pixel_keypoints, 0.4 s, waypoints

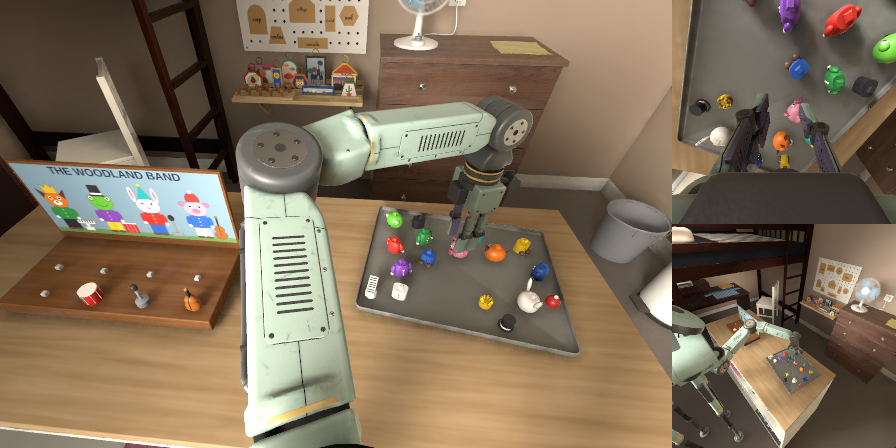R 257 25 672, 0 75 66, -24 -65 73, 39. Base. Head 5 42. Camera 1354, 0 -74 -67

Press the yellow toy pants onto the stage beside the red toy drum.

R712431557699513553678487548 B500500500 E500500
